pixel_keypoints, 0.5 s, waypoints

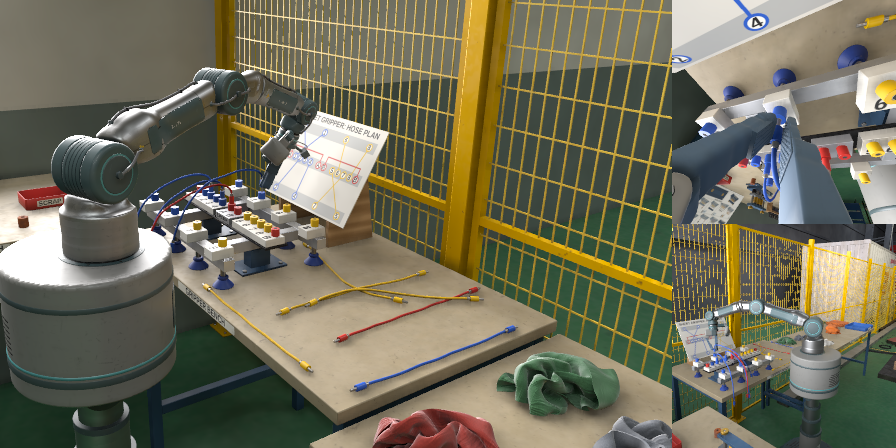R -210 -121 2023, -44 86 25, 4 30 -95, 11. Base. Camera 1599, 4 -94 -34

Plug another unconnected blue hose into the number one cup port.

R445390501429443499429445504 B500500500
